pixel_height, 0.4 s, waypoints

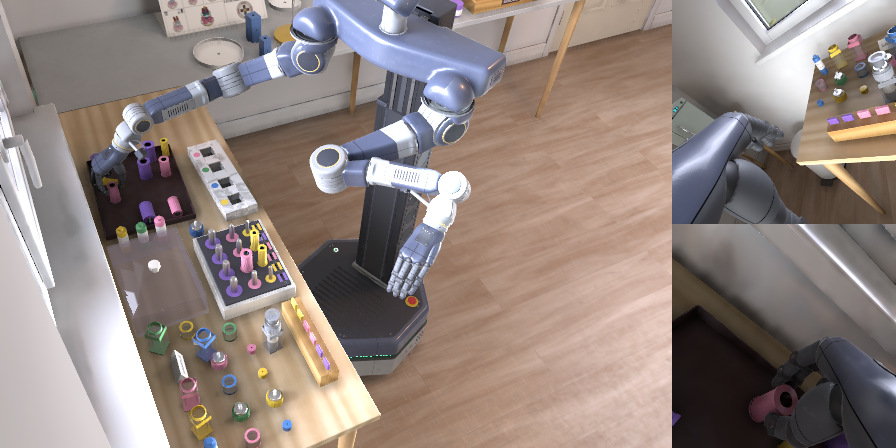R -566 1385 1363, 0 100 0, -88 0 -48, 25, tips 15 26 125, 24 65 126, 7 67 126, -10 40 66, -21 39 60. L 239 1200 935, -11 98 -17, 55 20 81, 96, tips 15 12 123, 21 -106 124, 4 -106 125, -13 -107 122, -28 -104 102. Base. Camera 1442, 5 74 67, 100 -7 0

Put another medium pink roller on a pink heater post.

R111184066500500500483t502519494i499493497m499492496r500500496l501501496 L403275242 B500500500
